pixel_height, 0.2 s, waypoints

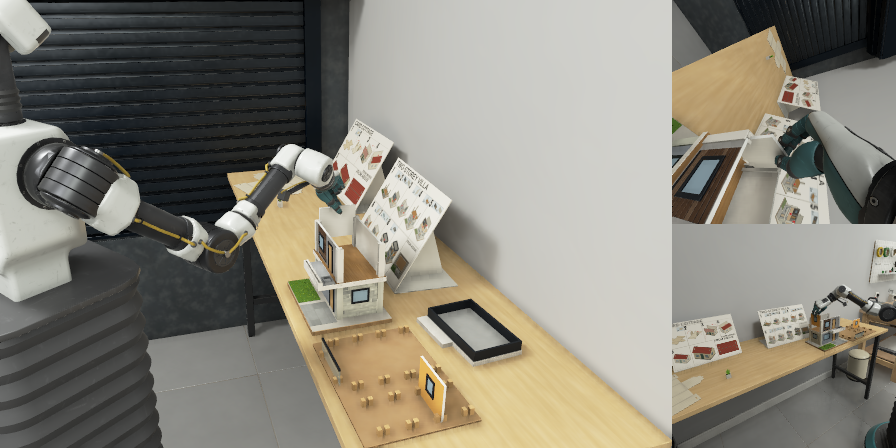R 4 552 1443, 48 84 25, -27 -13 95, 1, tips 14 39 125, 23 54 126, 5 55 125, -10 43 56, -22 42 51. Base. Camera 788, 0 38 92, 100 0 0

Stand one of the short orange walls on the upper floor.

R336216211500501500499t503517494i498490496m500491495r500499500l501500500 B500500500
